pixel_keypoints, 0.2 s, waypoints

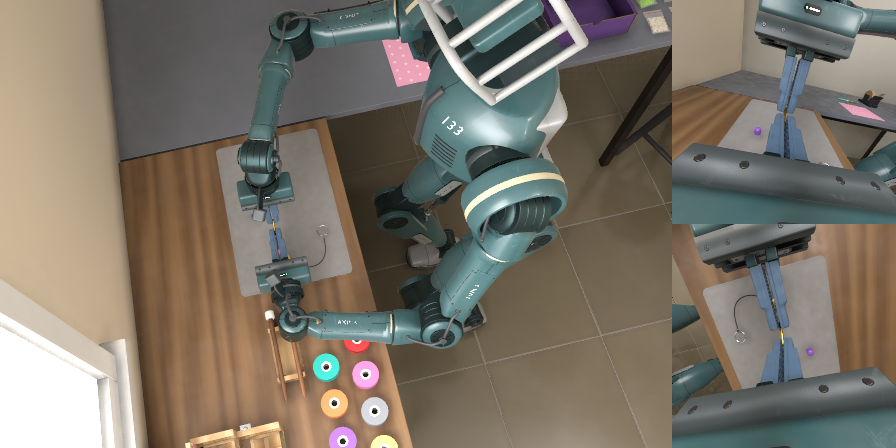R -140 -15 1470, 6 55 84, -98 20 -6, 3. L -132 24 1469, -21 -87 44, 98 -21 6, 3. Base. Camera 1444, -4 -41 -91

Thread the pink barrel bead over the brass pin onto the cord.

R428440500443486500428491500 L449589500442514500435516500
